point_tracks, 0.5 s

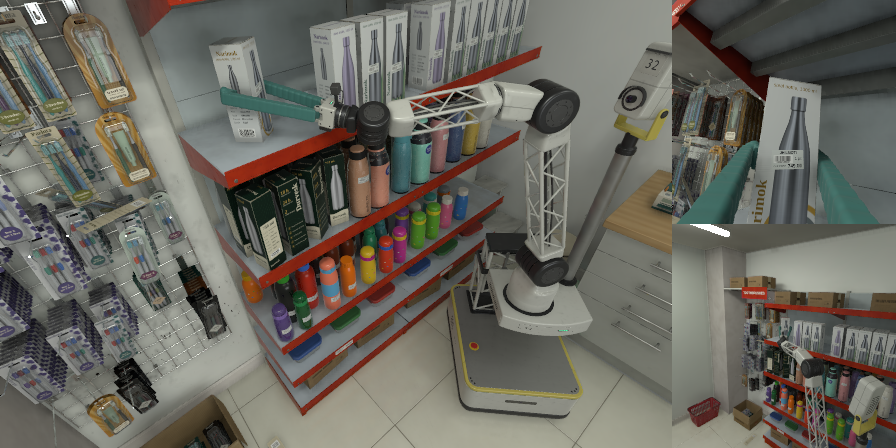R -285 -395 1031, -94 -29 16, 31 -61 73, 97. Camera 1955, -9 -78 -62
0: (275.5, 98.2, 1.012)
1: (227.4, 95.4, 0.988)
2: (248.0, 82.3, 1.074)

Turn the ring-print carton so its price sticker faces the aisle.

0: (271.7, 96.4, 0.969)
1: (223.3, 90.9, 0.964)
2: (249.3, 78.3, 1.040)
